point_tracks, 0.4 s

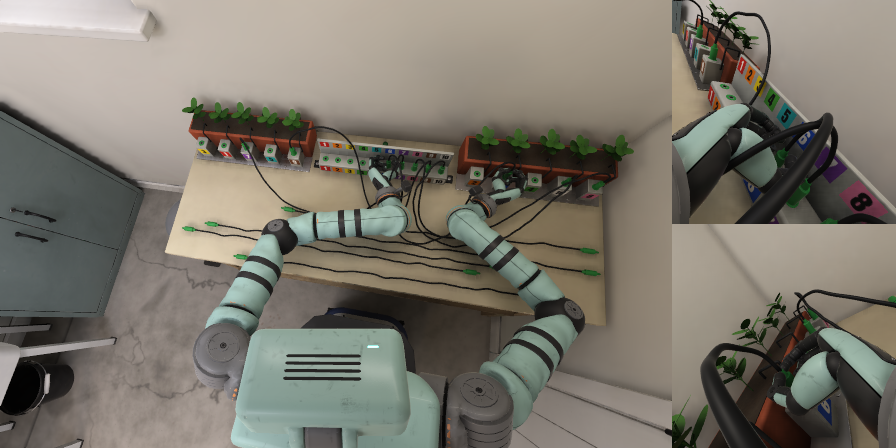R 458 -144 875, 27 -90 34, 96 23 -15, 0, tips 16 31 90, 16 45 91, 6 36 57. L 150 -182 941, 51 -71 48, 86 41 -30, 11, tips 15 -23 91, 15 -56 91, 5 -37 63. Base. Camera 940, -10 -27 -96
0: (506.4, 208.3, 0.834)
1: (506.6, 166.9, 0.877)
2: (514.6, 168.4, 0.874)
3: (0.016, 0.031, 0.090)
4: (0.016, 0.045, 0.091)
5: (0.006, 0.036, 0.057)
10: (368.6, 186.2, 0.883)
11: (393.4, 159.9, 0.936)
12: (383.5, 156.0, 0.945)
13: (0.015, -0.023, 0.091)
14: (0.015, -0.056, 0.091)
15: (0.005, -0.037, 0.063)
base: (0.000, 0.000, 0.000)

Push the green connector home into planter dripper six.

0: (504.0, 209.9, 0.853)
1: (504.3, 169.3, 0.896)
2: (512.1, 170.8, 0.893)
3: (0.016, 0.043, 0.084)
4: (0.018, 0.034, 0.084)
5: (0.006, 0.036, 0.054)
10: (368.8, 185.0, 0.885)
11: (393.5, 158.8, 0.938)
12: (383.6, 154.9, 0.947)
13: (0.015, -0.023, 0.090)
15: (0.006, -0.037, 0.063)
